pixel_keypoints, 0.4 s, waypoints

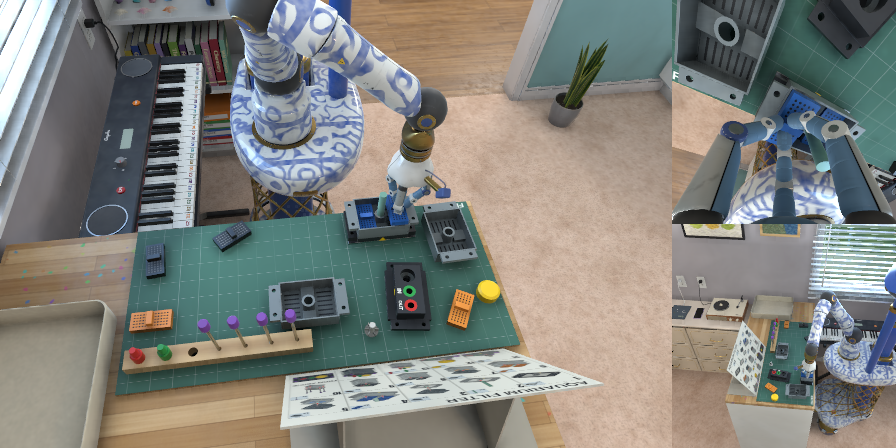R 143 -45 1010, -5 61 79, -99 6 -11, 7, tips 0 -9 146, 12 6 146, -11 6 146. Base. Camera 873, 2 -59 -81

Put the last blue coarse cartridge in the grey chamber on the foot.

R574411505569470504559470505t500508496i484494491m515495492 B500500500
